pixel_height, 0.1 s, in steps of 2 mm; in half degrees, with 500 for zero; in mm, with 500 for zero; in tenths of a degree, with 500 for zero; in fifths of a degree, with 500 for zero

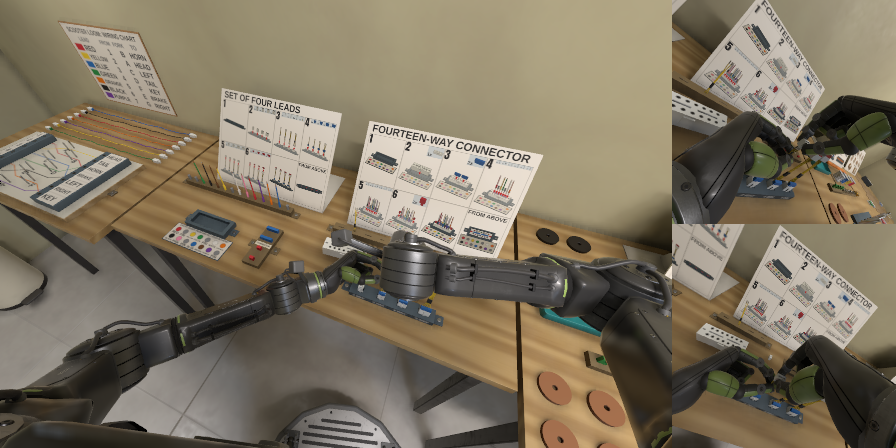R 113 481 302, -5 99 10, 44 -7 90, 0, tips 15 38 124, 16 56 125, 7 44 64, -10 42 57, -22 41 52. L 108 522 305, 96 5 -28, -28 0 -96, 0, tips 15 -40 124, 23 -52 125, 6 -53 125, -10 -43 56, -22 -42 51. Base. Head 6 49. Camera 1427, 0 75 66, 100 0 0

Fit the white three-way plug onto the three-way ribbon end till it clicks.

R389267471t502512495i502489497m500500500r500500500l500500500 L384274453t502487495i498508497m500506497r500501500l501501500 B500500500
